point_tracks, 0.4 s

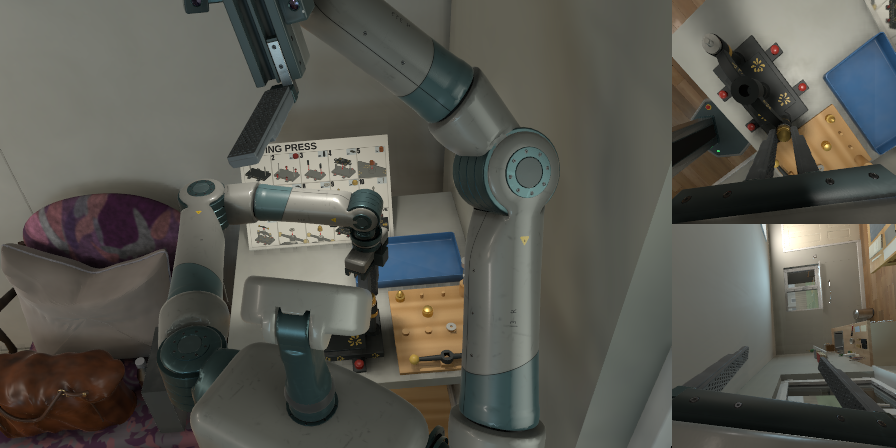R -90 -111 464, -16 60 -79, 29 79 54, 128. L 78 166 1487, 7 75 66, 45 -61 65, 25. Base. Camera 2119, -7 -75 -66
0: (253.7, 14.9, 0.559)
1: (167.3, -31.5, 0.424)
2: (247.9, 156.6, 0.504)
10: (366.4, 257.2, 1.409)
11: (372.6, 287.4, 1.502)
12: (364.4, 300.7, 1.473)
base: (0.000, 0.000, 0.000)

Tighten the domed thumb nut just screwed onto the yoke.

0: (254.0, 14.6, 0.559)
1: (167.8, -32.0, 0.424)
2: (248.1, 156.2, 0.504)
10: (366.7, 257.1, 1.408)
11: (372.7, 292.8, 1.488)
12: (364.6, 295.1, 1.484)
